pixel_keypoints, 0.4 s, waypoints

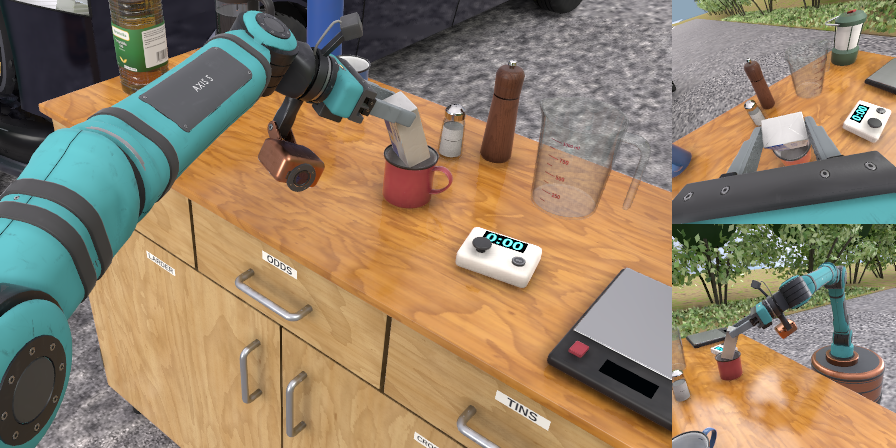R 84 -165 1009, 82 21 54, 35 56 -75, 56. Camera 607, 4 -81 -58

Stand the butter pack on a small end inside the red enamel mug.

R504274503554316508574351512
